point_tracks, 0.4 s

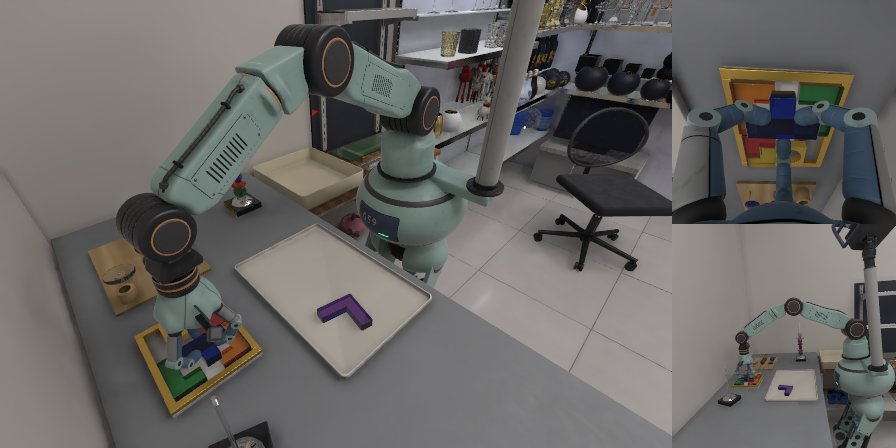R -227 211 557, 1 83 56, -96 16 -21, 32, tips 0 -24 133, 19 10 133, -23 13 132. Base. Camera 542, -2 -82 -57
0: (184.2, 296.9, 0.490)
1: (219.0, 341.9, 0.563)
2: (187.2, 349.1, 0.552)
3: (0.000, -0.024, 0.133)
4: (0.019, 0.010, 0.133)
5: (-0.023, 0.013, 0.132)
base: (0.000, 0.000, 0.000)

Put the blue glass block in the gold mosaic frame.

0: (182.0, 301.1, 0.488)
1: (213.3, 346.3, 0.560)
2: (190.5, 351.2, 0.553)
3: (0.000, -0.008, 0.123)
4: (-0.003, -0.002, 0.115)
5: (-0.001, 0.002, 0.118)
